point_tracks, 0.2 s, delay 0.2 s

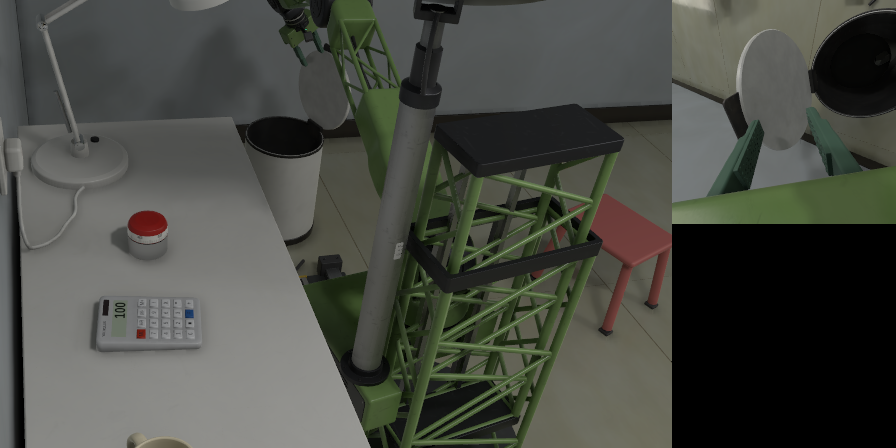R -70 -503 2493, 32 60 73, -72 65 -22, 56. Base. Camera 1650, 12 -80 -58
0: (297.8, 25.3, 2.405)
1: (320.9, 48.6, 2.502)
2: (302.4, 64.0, 2.485)
base: (0.000, 0.000, 0.000)

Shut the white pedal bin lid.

0: (313.5, 15.6, 2.423)
1: (338.0, 35.8, 2.519)
2: (321.0, 52.9, 2.506)
